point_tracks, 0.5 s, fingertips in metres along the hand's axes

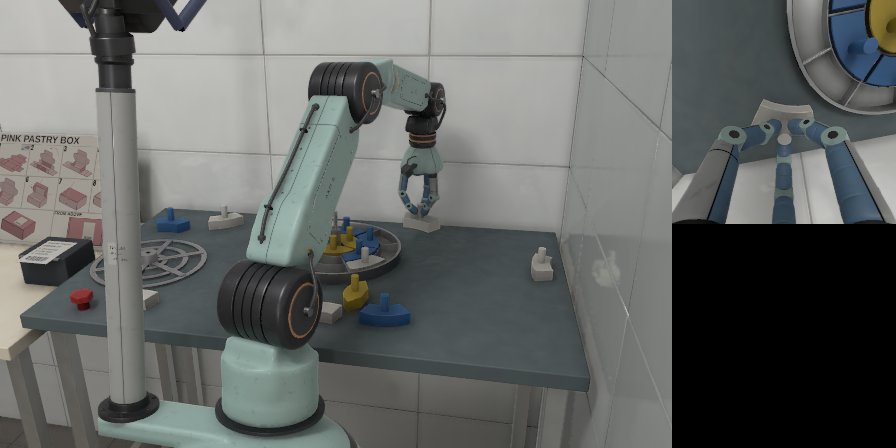R 196 -37 1440, 3 93 38, -53 -31 79, 9, tips 0 -12 147, 11 7 147, -12 7 146. Base. Camera 600, -2 -93 -37
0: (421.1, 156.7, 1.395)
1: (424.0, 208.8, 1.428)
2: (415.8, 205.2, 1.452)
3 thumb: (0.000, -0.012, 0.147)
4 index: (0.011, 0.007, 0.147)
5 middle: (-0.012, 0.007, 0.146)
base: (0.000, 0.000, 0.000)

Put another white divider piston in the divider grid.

0: (400.5, 154.4, 1.389)
1: (400.9, 206.6, 1.424)
2: (398.6, 203.6, 1.443)
3 thumb: (0.000, 0.001, 0.140)
4 index: (-0.005, -0.003, 0.137)
5 middle: (0.003, -0.002, 0.137)
